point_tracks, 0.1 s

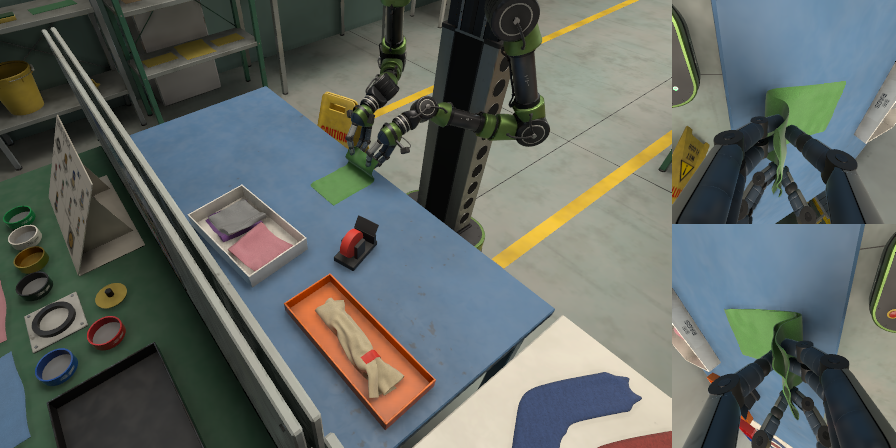R 65 -253 1454, -23 93 28, 72 -3 69, 0, tips 0 -10 147, 12 5 149, -12 8 148. L 118 -205 1405, -49 68 55, -69 7 -72, 0, tips 0 9 147, 12 -9 148, -12 -7 148. Base. Camera 944, -3 -69 -72
0: (362.6, 114.6, 1.420)
1: (352.0, 149.3, 1.447)
2: (356.0, 149.8, 1.461)
3: (0.000, -0.010, 0.147)
4: (0.012, 0.005, 0.149)
5: (-0.012, 0.008, 0.148)
10: (390.7, 132.9, 1.339)
11: (368.4, 161.4, 1.397)
12: (372.2, 161.6, 1.412)
13: (0.000, 0.009, 0.147)
14: (0.012, -0.009, 0.148)
15: (-0.012, -0.007, 0.148)
base: (0.000, 0.000, 0.000)

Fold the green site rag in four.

0: (355.2, 114.6, 1.398)
1: (347.8, 150.3, 1.436)
2: (352.1, 150.2, 1.448)
3: (0.000, 0.001, 0.142)
4: (0.012, -0.006, 0.144)
5: (-0.012, -0.001, 0.144)
10: (383.3, 132.9, 1.316)
11: (364.0, 162.2, 1.386)
12: (368.1, 161.7, 1.399)
13: (0.000, -0.004, 0.142)
14: (0.012, 0.002, 0.144)
15: (-0.012, 0.003, 0.144)
